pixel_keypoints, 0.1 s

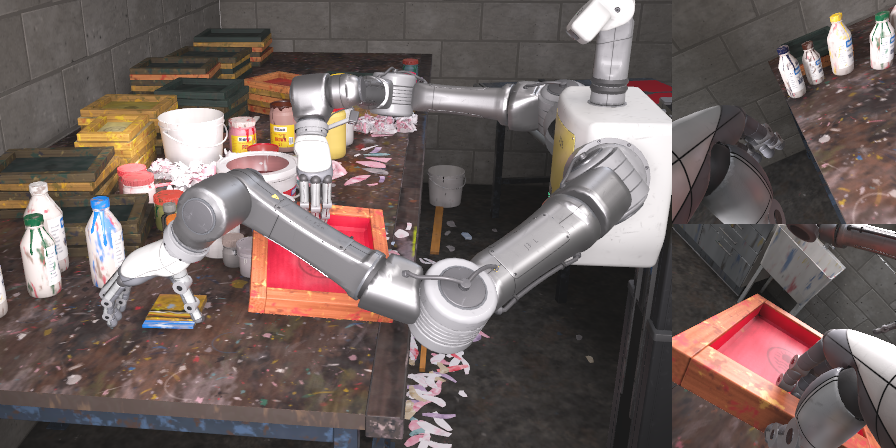R -33 -22 1536, -5 90 43, 7 43 -90, 21, tips 16 32 133, 25 69 136, 6 70 136, -11 70 132. L -267 129 1187, 1 80 59, 100 4 -7, 104, tips 9 10 133, 25 -112 135, 7 -113 135, -11 -113 131. Camera 761, -1 -93 -37

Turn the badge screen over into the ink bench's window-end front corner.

R477414503476500490475507497t501533487i497476490m500487494r500491497 L311533500
